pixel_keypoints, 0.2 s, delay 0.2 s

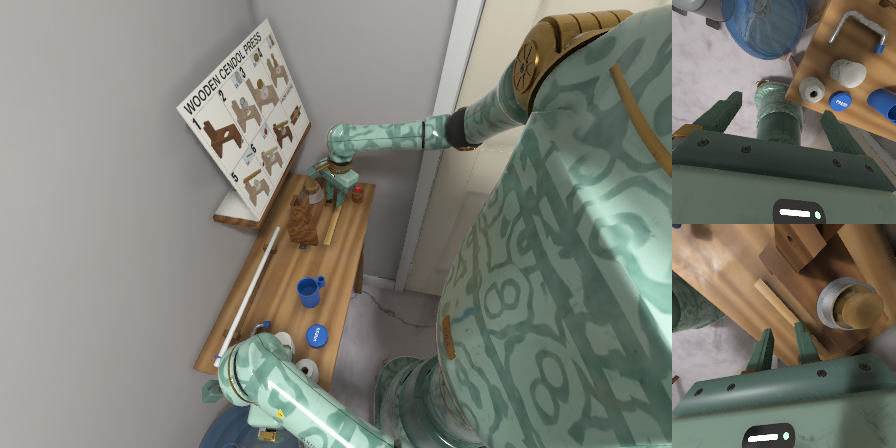R -4 -76 934, -10 66 75, -71 -57 41, 30. L -97 321 571, 5 62 78, 7 -78 62, 110. Base. Camera 1620, -5 -62 -78

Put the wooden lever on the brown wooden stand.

R500434517506482522492472514 L433735500 B500500500
